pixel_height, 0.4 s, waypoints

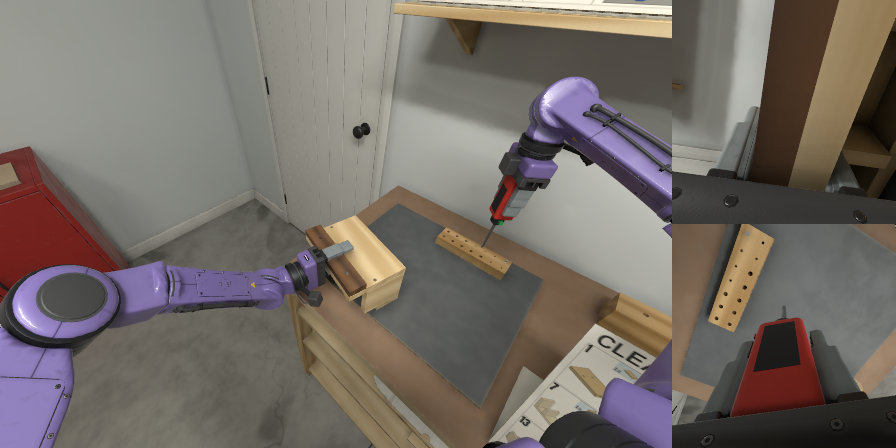R 380 373 467, -1 100 0, -12 -1 -99, 46. L 26 512 441, 86 0 51, 0 100 0, 40. Base. Head -15 43. Camera 657, 0 68 73, 100 0 0

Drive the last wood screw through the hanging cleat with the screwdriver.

R534212230500543499490 L345252145500499500460
